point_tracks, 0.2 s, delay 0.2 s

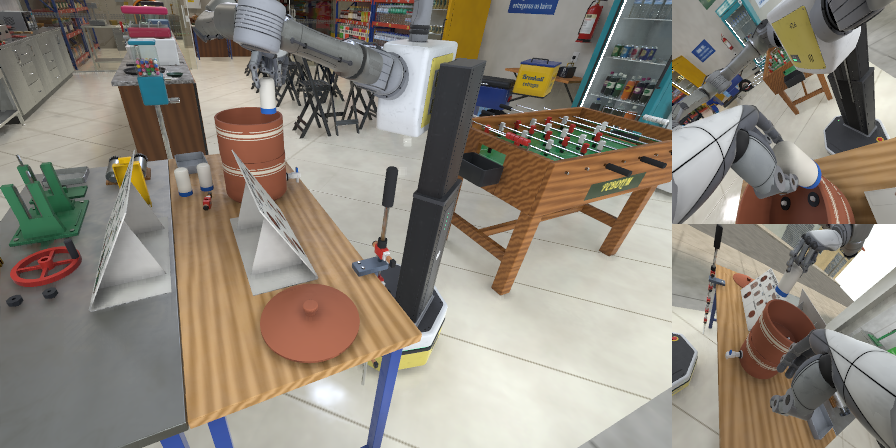R -240 -619 1473, -4 84 55, -30 51 -81, 36, tips 14 25 134, 25 77 136, 6 77 136, -11 43 71. L -233 -471 1132, -3 85 53, -77 32 -55, 28, tips 14 -21 134, 16 -82 135, 7 -49 68, -12 -47 60. Base. Camera 1481, 4 -84 -54
0: (278.6, 50.5, 1.408)
1: (282.8, 80.1, 1.496)
2: (277.2, 82.3, 1.451)
3: (0.014, 0.025, 0.134)
4: (0.025, 0.077, 0.136)
5: (0.006, 0.077, 0.136)
6: (-0.011, 0.043, 0.071)
10: (262.3, 41.8, 1.068)
11: (259.0, 83.0, 1.119)
12: (271.6, 81.7, 1.145)
13: (0.014, -0.021, 0.134)
14: (0.016, -0.082, 0.135)
15: (0.007, -0.049, 0.068)
16: (-0.012, -0.047, 0.060)
base: (0.000, 0.000, 0.000)

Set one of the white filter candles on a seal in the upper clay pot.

0: (278.6, 50.5, 1.408)
1: (282.7, 80.1, 1.496)
2: (277.2, 82.4, 1.451)
3: (0.015, 0.025, 0.134)
4: (0.025, 0.077, 0.135)
10: (253.5, 46.0, 1.112)
11: (253.3, 85.4, 1.165)
12: (260.0, 84.0, 1.189)
13: (0.015, -0.047, 0.128)
14: (0.019, -0.056, 0.129)
15: (0.007, -0.048, 0.068)
16: (-0.011, -0.046, 0.060)
